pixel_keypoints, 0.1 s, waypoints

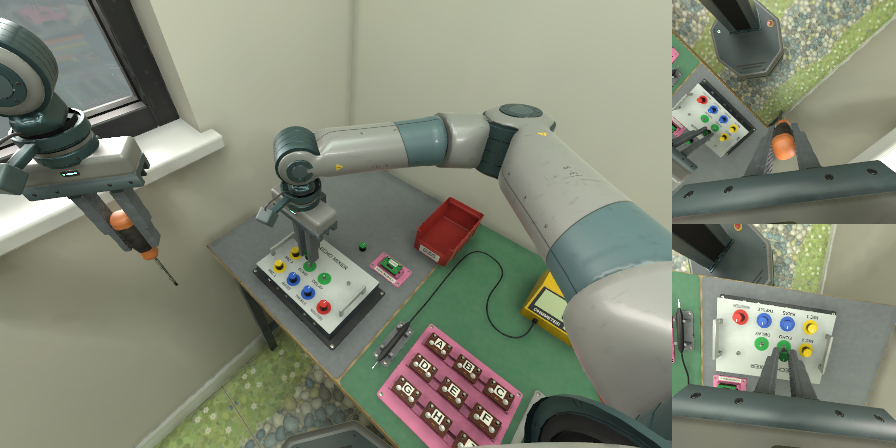R -60 64 655, 0 65 76, -72 -52 45, 18. L -312 24 473, 0 66 75, -98 16 -14, 29. Base. Head -12 49. Camera 630, 0 -66 -75

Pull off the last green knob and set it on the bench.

R474473495480534501473527489 L258434501298522505311519496 B500500500 E500500
